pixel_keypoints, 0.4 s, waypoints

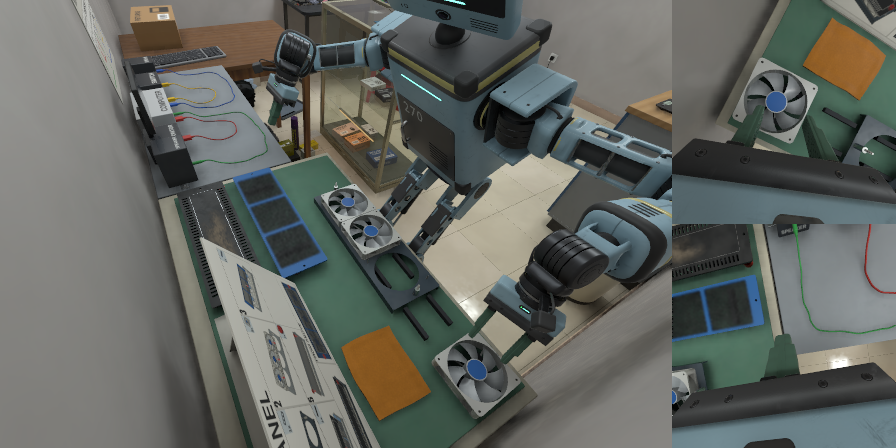R -198 -321 950, -41 75 52, -51 -66 55, 0. L 289 223 570, -34 81 47, -70 -56 45, 55. Base. Camera 1515, 5 -66 -75

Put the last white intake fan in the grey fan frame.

R448288500438348497434342503 L700623494640668494677713493
